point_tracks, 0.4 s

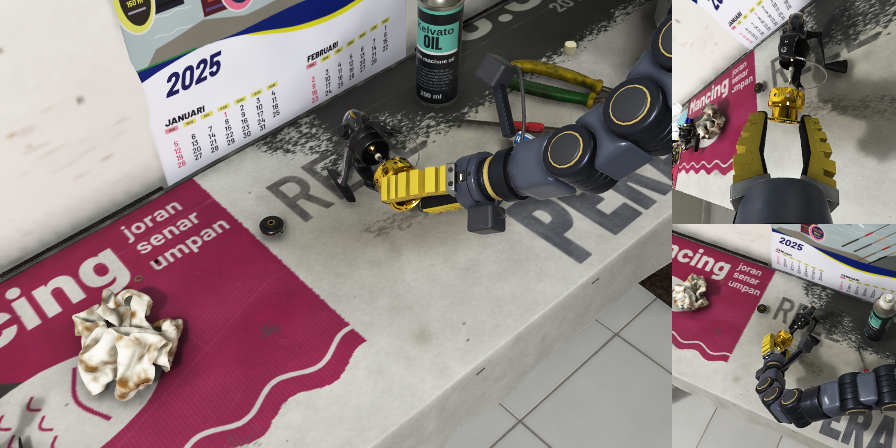R 76 -28 706, -67 13 73, 74 15 65, 36. Camera 564, -6 -69 -72
0: (523.1, 171.3, 0.618)
1: (395.0, 188.5, 0.687)
2: (434.3, 198.7, 0.724)

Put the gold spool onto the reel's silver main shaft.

0: (517.8, 167.7, 0.623)
1: (393.2, 185.1, 0.695)
2: (428.8, 194.3, 0.728)
